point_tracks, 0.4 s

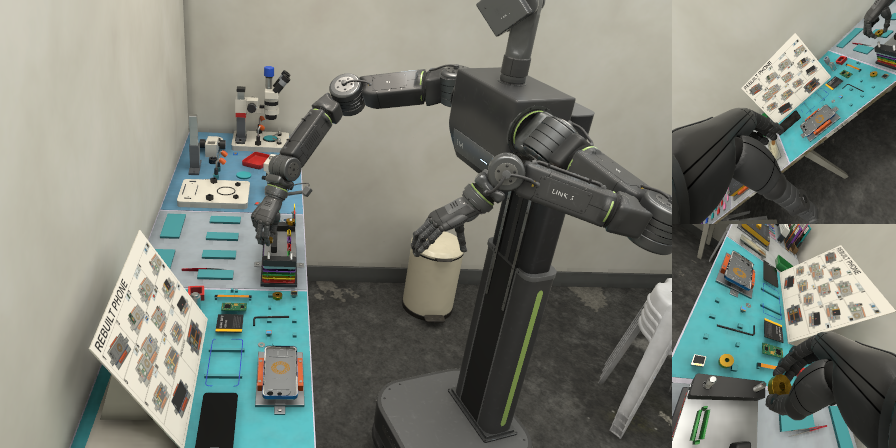R -185 43 1696, -8 87 49, -44 41 -80, 19, tips 12 22 104, 20 53 105, 5 55 105, -9 36 47, -18 35 43. L 208 47 1244, -7 87 49, 99 2 12, 81, tips 13 10 103, 18 -89 104, 3 -90 105, -11 -90 102, -24 -88 86. Base. Camera 1016, 7 -87 -48
0: (268.6, 199.7, 1.638)
1: (271.3, 235.6, 1.712)
2: (263.7, 241.7, 1.680)
3: (0.012, 0.022, 0.104)
4: (0.020, 0.053, 0.105)
5: (0.005, 0.055, 0.105)
6: (-0.009, 0.036, 0.047)
7: (-0.018, 0.035, 0.043)
10: (448.3, 193.1, 1.186)
11: (462.9, 246.8, 1.250)
12: (414.2, 246.1, 1.238)
13: (0.013, 0.010, 0.103)
14: (0.018, -0.089, 0.104)
15: (0.003, -0.090, 0.105)
16: (-0.011, -0.090, 0.102)
17: (-0.024, -0.088, 0.086)
base: (0.000, 0.000, 0.000)

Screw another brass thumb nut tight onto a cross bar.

0: (266.2, 199.9, 1.635)
1: (267.9, 237.0, 1.703)
2: (263.2, 240.8, 1.684)
3: (0.014, 0.037, 0.100)
4: (0.019, 0.046, 0.103)
5: (0.005, 0.047, 0.101)
6: (-0.009, 0.036, 0.046)
10: (448.3, 193.1, 1.186)
11: (462.8, 246.9, 1.250)
12: (414.1, 246.2, 1.238)
